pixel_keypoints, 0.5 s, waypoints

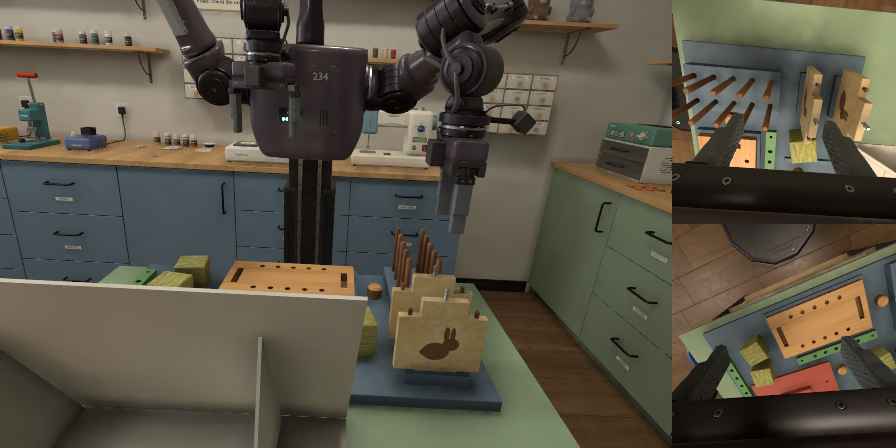R -140 -187 782, -4 94 33, 95 14 -29, 110. L 174 -13 613, -5 94 34, -2 34 -94, 77. Base. Camera 409, 5 -94 -33

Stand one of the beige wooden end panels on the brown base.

R367293456353386485392400429 L610416451602547487595527420 B500500500
